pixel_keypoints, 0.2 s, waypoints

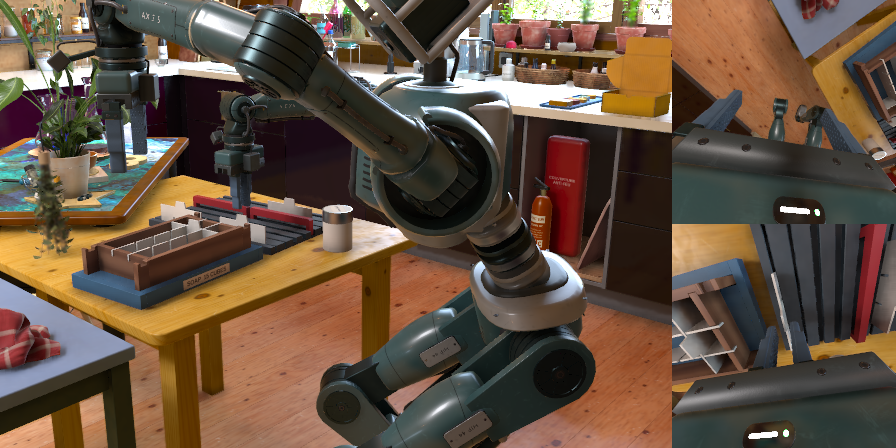R -208 -49 1745, 1 96 29, 57 -24 78, 18. L -293 -99 1124, 0 96 29, 0 -29 96, 110. Base. Camera 564, 0 -96 -29

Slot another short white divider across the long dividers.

R403387500 L288268500 B500500500
